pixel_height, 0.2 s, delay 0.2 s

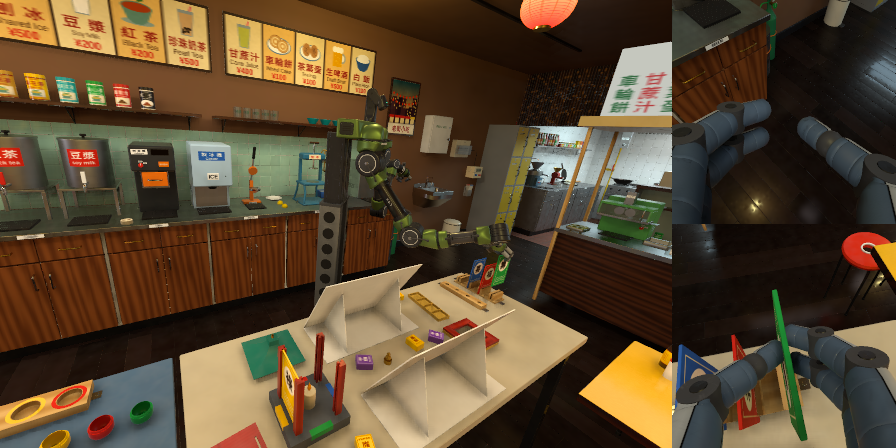R 819 491 1185, 72 64 26, 38 -6 -92, 0, tips 0 -7 144, 12 7 146, -12 8 146. L 540 312 2142, 26 56 79, 95 0 -31, 20, tips 0 19 145, 12 -18 147, -12 -18 146. Base. Camera 722, 2 31 95, 100 -7 0

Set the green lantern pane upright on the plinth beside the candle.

R500254259500534500500t500527483i500477487m500476487 L402179411t500500500i500500500m500500501 B500500500
